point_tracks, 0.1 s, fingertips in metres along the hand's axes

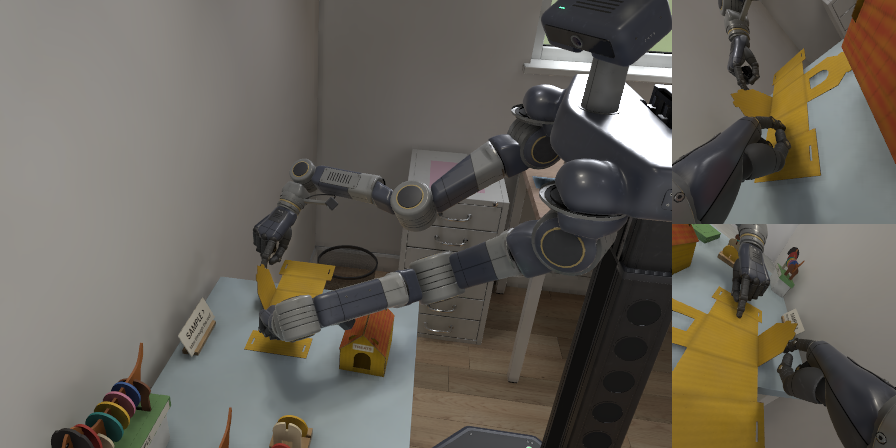R -155 99 1373, -18 93 31, -50 19 -85, 0, tips 32 78 95, 32 111 120, 5 40 64, -10 37 59, -22 37 55. L -112 256 1179, -19 79 58, 18 61 -77, 0, tips 33 -78 95, 29 -109 122, 5 -40 64, -10 -38 59, -22 -37 54. Base. Camera 1600, 3 -87 -48
0: (278.4, 217.4, 1.336)
1: (273.7, 262.8, 1.382)
2: (268.8, 264.8, 1.365)
3 thumb: (0.032, 0.078, 0.095)
4 index: (0.032, 0.111, 0.120)
5 middle: (0.005, 0.040, 0.064)
6 ring: (-0.010, 0.037, 0.059)
7 little: (-0.022, 0.037, 0.055)
10: (289.8, 305.1, 1.109)
11: (281.9, 349.4, 1.171)
12: (280.8, 342.0, 1.187)
13 thumb: (0.033, -0.078, 0.095)
14 index: (0.029, -0.109, 0.122)
15 middle: (0.005, -0.040, 0.064)
16 ring: (-0.010, -0.038, 0.059)
17 little: (-0.022, -0.037, 0.054)
base: (0.000, 0.000, 0.000)

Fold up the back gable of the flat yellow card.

0: (282.7, 215.5, 1.321)
1: (279.7, 261.8, 1.366)
2: (275.2, 264.1, 1.348)
3 thumb: (0.033, 0.078, 0.094)
4 index: (0.034, 0.112, 0.120)
5 middle: (0.005, 0.040, 0.065)
10: (289.6, 306.0, 1.112)
11: (281.7, 350.9, 1.173)
12: (280.6, 343.6, 1.188)
14 index: (0.029, -0.105, 0.123)
17 little: (-0.022, -0.037, 0.055)
